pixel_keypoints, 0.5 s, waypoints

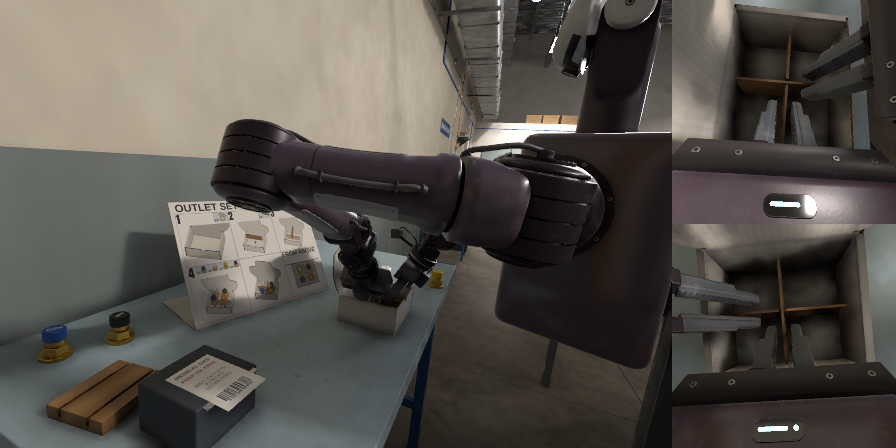R 138 188 881, -52 78 35, 42 -13 90, 16. L 92 189 859, 23 64 73, 90 14 -40, 16. Base. Camera 391, 8 -98 -18

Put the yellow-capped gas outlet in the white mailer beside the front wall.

R594510543563566521570557560 L521528399536578411520574409 B500500500
